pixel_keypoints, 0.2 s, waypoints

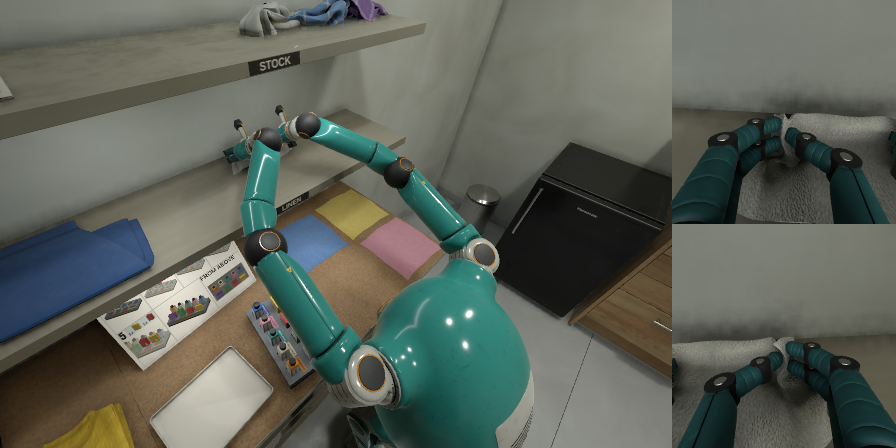R -225 -294 1038, -62 -6 78, 71 -48 52, 2, tips 0 -9 143, 12 9 145, -12 10 145. L -321 -227 965, -62 -6 78, 70 -48 52, 0, tips 0 8 143, 12 -10 146, -12 -8 145. Base. Camera 949, 5 -71 -70

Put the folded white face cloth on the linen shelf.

R451364501433373504436372499t500515493i500487495m500487494 L415386502400393499398395505t500484492i500514494m500512495
